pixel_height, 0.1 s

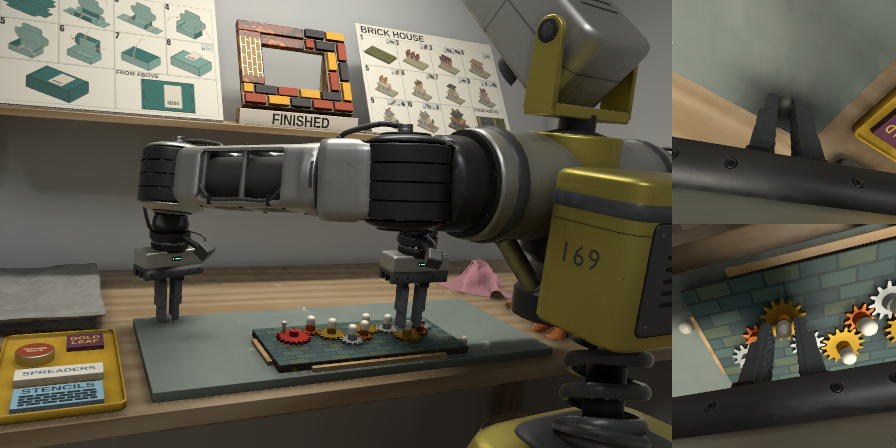R 157 339 964, 0 100 0, -91 0 -41, 21. L -270 372 985, 0 100 0, -71 0 -71, 14. Base. Camera 404, 2 18 98, 100 -9 0

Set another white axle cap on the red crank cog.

R409308085500501500500 L167304048500500500486 B500500500
